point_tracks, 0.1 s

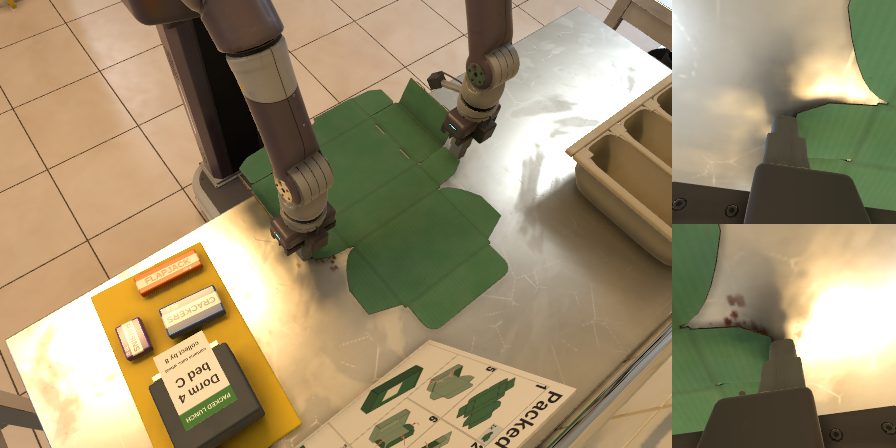R -57 47 830, -6 50 87, -79 50 -35, 0. L 244 -148 949, -2 46 89, -80 53 -29, 0. Base. Camera 776, 4 -48 -88
0: (302.4, 214.8, 0.726)
1: (306.9, 246.8, 0.833)
2: (297.6, 252.8, 0.826)
10: (473.2, 108.6, 0.843)
11: (453.1, 151.5, 0.946)
12: (460.3, 146.7, 0.952)
base: (0.000, 0.000, 0.000)

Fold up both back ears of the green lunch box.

0: (305.7, 206.3, 0.713)
1: (310.7, 239.4, 0.820)
2: (301.3, 245.4, 0.814)
10: (472.9, 103.5, 0.824)
11: (451.6, 148.2, 0.927)
12: (459.1, 143.3, 0.933)
